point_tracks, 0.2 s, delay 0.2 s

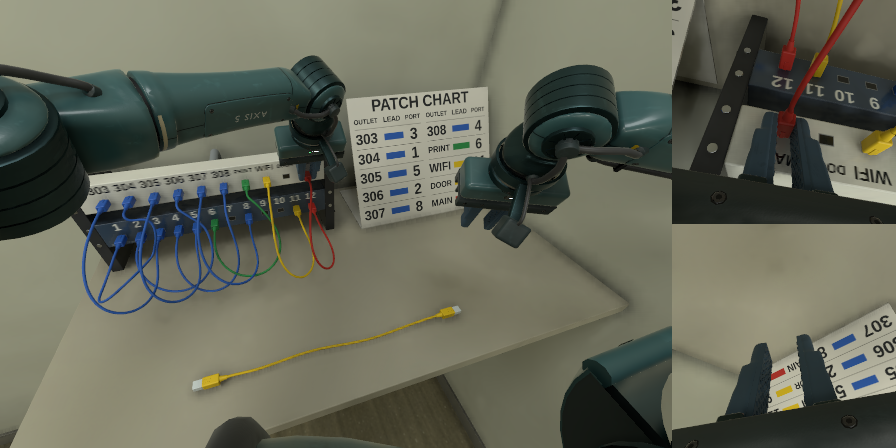R 220 -7 433, 9 43 90, -98 -11 15, 23. L -57 -102 556, -15 35 93, -96 18 -22, 13. Base. Head -17 39. Camera 445, 0 -78 -63
0: (515.6, 173.3, 0.325)
1: (492.0, 220.3, 0.429)
2: (462.6, 217.2, 0.436)
10: (310.2, 132.9, 0.445)
11: (298.0, 173.0, 0.553)
12: (314.2, 170.7, 0.560)
base: (0.000, 0.000, 0.000)
head: (-0.301, 0.681)

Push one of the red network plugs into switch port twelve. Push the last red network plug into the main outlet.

0: (515.1, 173.2, 0.326)
1: (491.6, 220.1, 0.430)
2: (462.3, 217.1, 0.437)
10: (310.5, 134.6, 0.444)
11: (299.9, 173.7, 0.553)
12: (313.2, 171.8, 0.558)
